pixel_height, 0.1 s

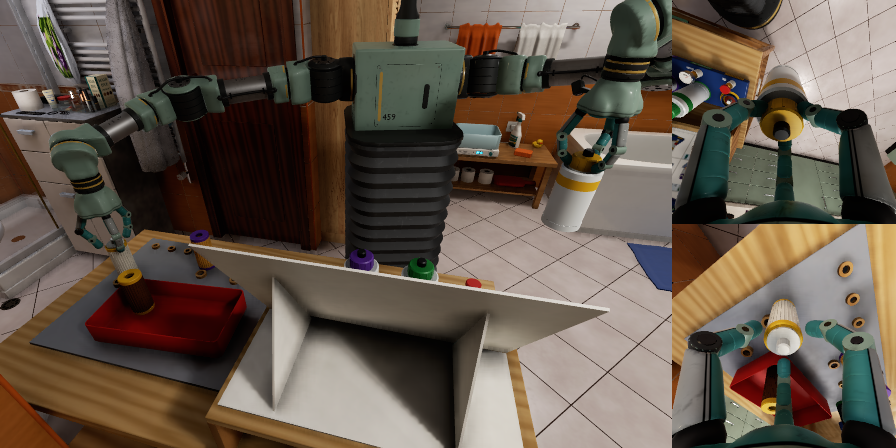R -569 505 698, 0 100 0, 96 0 27, 56, tips 0 -36 147, 31 18 147, -31 18 147. L 484 272 626, 0 100 1, 82 -1 57, 38, tips 0 25 145, 24 -15 146, -25 -13 146. Base. Camera 626, -1 55 83, 100 2 0

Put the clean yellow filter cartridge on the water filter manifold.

R116245106500500499498t500504500i497498500m503498500 L586159355500500500485t502473486i455522462m543516470 B500500500
